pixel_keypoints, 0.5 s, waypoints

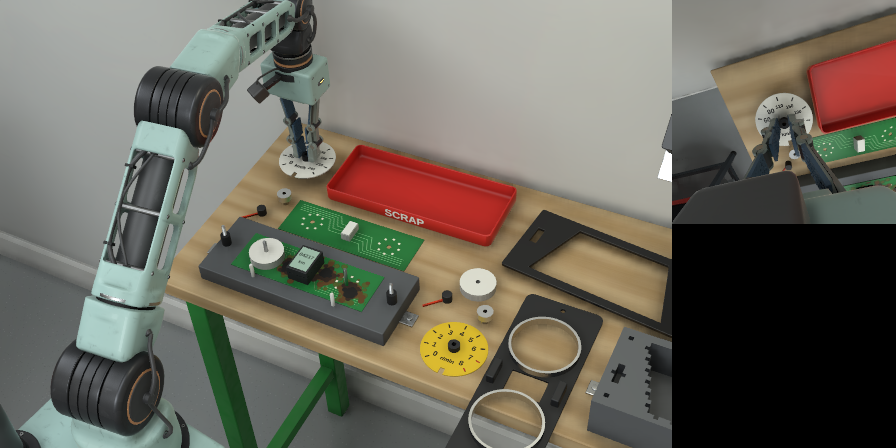R -52 -133 1752, 9 72 69, 87 28 -41, 17. Base. Camera 1163, -9 -70 -70

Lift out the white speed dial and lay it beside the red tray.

R466318520467394518481401520 B500500500
